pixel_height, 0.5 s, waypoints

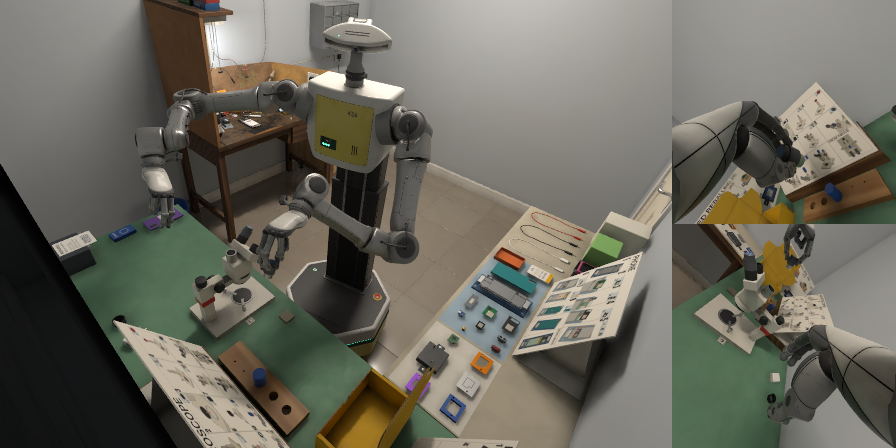R -489 705 874, -21 94 -27, 61 -9 -79, 70, tips 12 8 134, 26 94 136, 6 94 136, -11 43 71. L -119 659 648, -13 82 -55, 46 54 70, 22, tips 15 -31 134, 26 -70 135, 7 -70 135, -11 -46 60. Base. Camera 956, 4 62 78, 100 -7 0

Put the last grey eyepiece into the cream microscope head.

R160216250500500500499t500499500i500500500m500501500r500500500 L269224281474488535485t499477492i498510497m500509496r500500500 B500500500
